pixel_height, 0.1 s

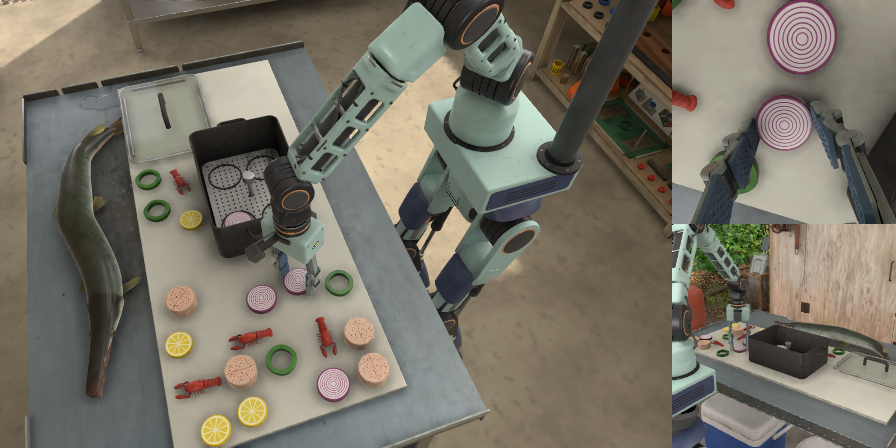R -64 920 547, 0 100 0, -83 0 56, 56. Base. Camera 957, 1 81 59, 100 -1 0

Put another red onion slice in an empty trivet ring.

R296275041500500500498 B500500500
